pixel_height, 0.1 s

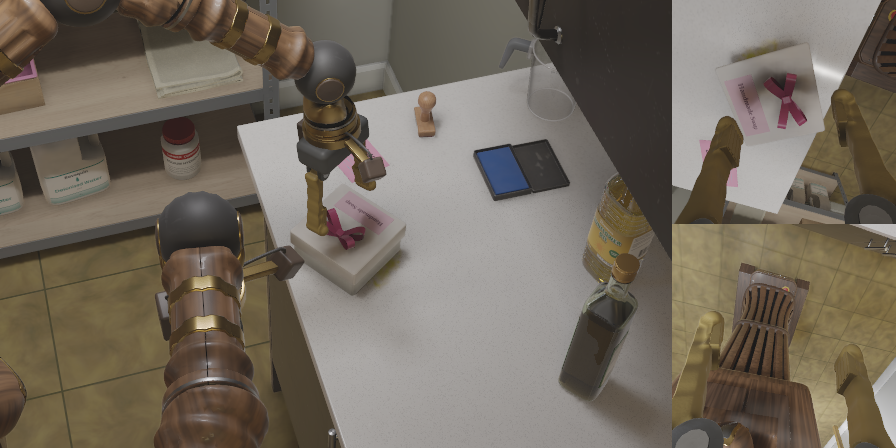R -98 949 572, 0 100 0, 29 0 -96, 100. L 31 1101 909, 12 99 -9, -64 0 -77, 82. Camera 1227, 2 78 62, 100 -2 0

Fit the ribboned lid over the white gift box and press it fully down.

R214365279500500500500 L341179169500500501518
